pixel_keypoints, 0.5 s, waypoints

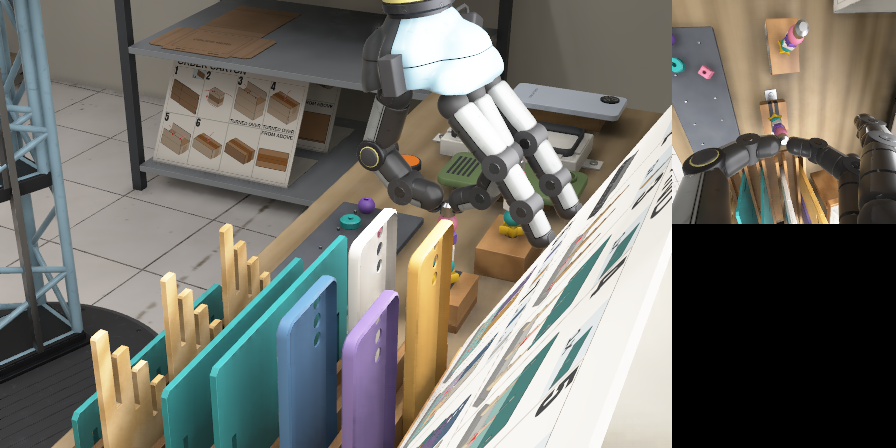R 99 -16 931, 17 92 36, 82 7 -57, 7, tips 0 -17 158, 30 99 175, 0 13 160, -30 100 174. Camera 531, 0 -89 -47

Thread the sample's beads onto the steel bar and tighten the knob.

R588281491591474497629468505t500497500i500509494m500504500r500509495
